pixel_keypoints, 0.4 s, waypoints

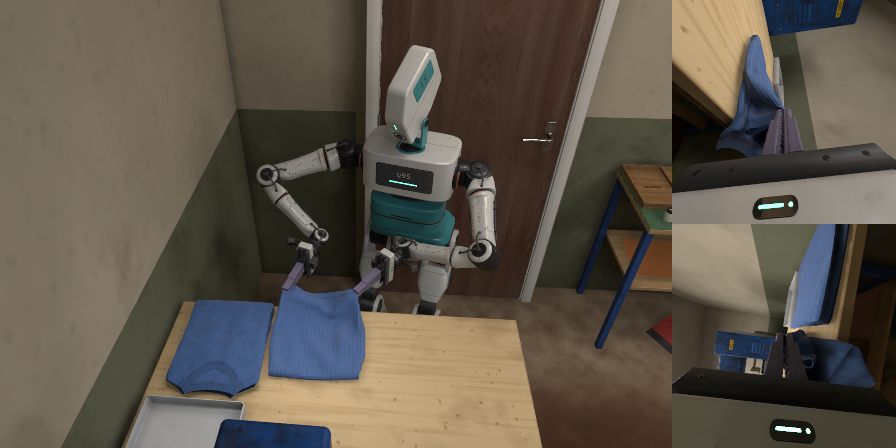R -165 215 1789, -39 63 -67, 2 74 67, 4. L 72 221 1773, -67 51 -53, -3 -74 -68, 3. Base. Camera 1387, -3 -77 -63

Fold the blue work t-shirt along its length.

R468567521452600522452604518 L543574523521601524521604520 B500500500
